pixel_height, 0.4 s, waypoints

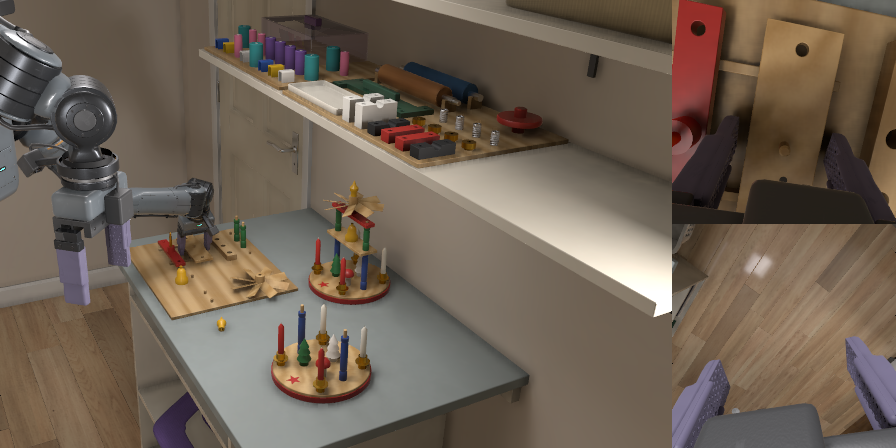R -277 460 853, 0 100 0, -23 0 -97, 94. L -382 1016 2070, -14 95 26, 87 0 49, 70. Base. Camera 1043, 2 41 91, 100 -4 0

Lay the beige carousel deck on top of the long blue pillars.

R098274581 L193246026500500500480 B500500500
